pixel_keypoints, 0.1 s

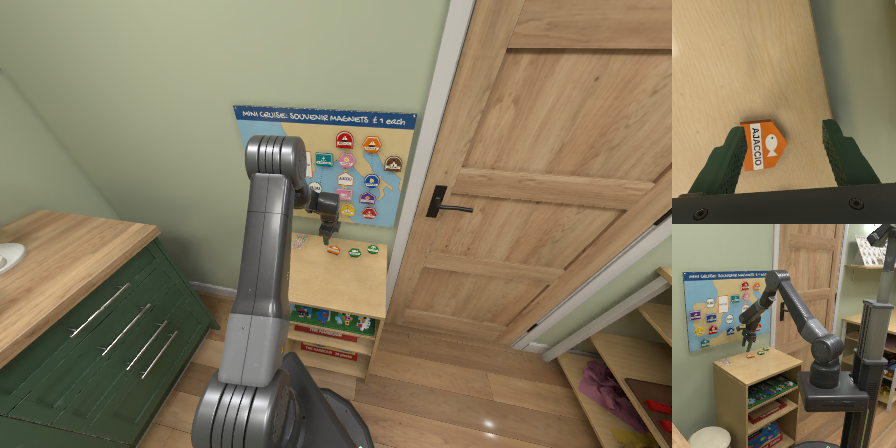R -30 55 983, -3 57 82, 34 -77 54, 59. Base. Head -40 40. Camera 742, 0 -77 -64

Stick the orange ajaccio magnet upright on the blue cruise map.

R495495518492534500499515508 B500500500
